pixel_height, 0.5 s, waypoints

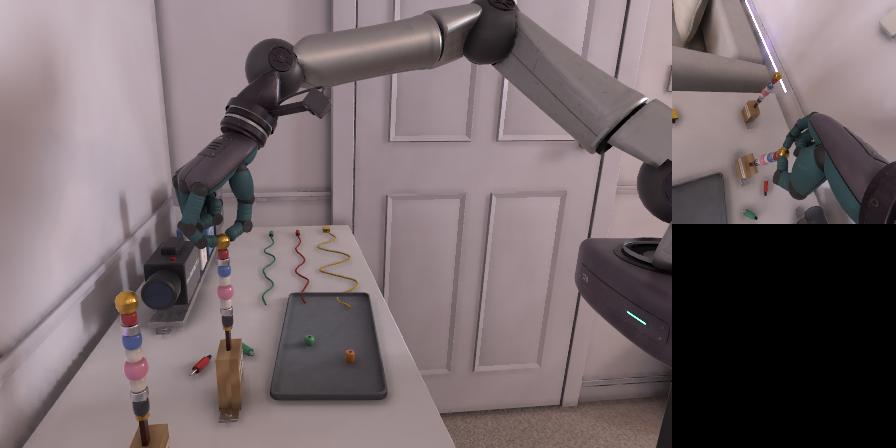R -140 184 529, 1 100 1, -65 1 -76, 5, tips 17 32 106, 18 61 108, 6 43 68, -10 41 60, -21 40 55. Base. Camera 401, 0 28 96, 100 0 0

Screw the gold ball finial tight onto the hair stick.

R222247214500621501495t501506496i501492496m500501496r500501496l500501497 B500500500
